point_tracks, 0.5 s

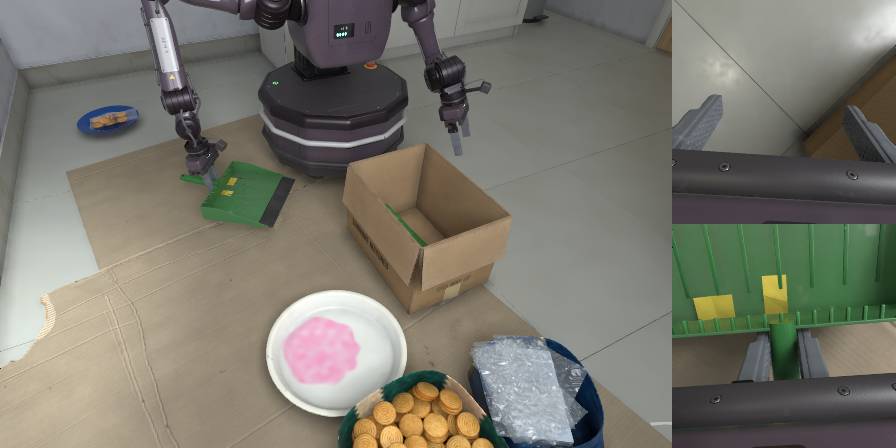R -384 -123 1323, 17 75 64, -21 66 -72, 22. L 368 -240 1226, 33 81 49, -40 59 -70, 110. Camera 888, 0 -74 -68
0: (198.6, 151.2, 1.247)
1: (215.6, 180.2, 1.338)
2: (210.0, 188.0, 1.308)
10: (453.6, 101.6, 1.167)
11: (457.0, 151.1, 1.181)
12: (465.4, 130.9, 1.272)

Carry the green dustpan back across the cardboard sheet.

0: (203.4, 162.0, 1.277)
1: (212.6, 191.2, 1.365)
2: (210.2, 195.1, 1.350)
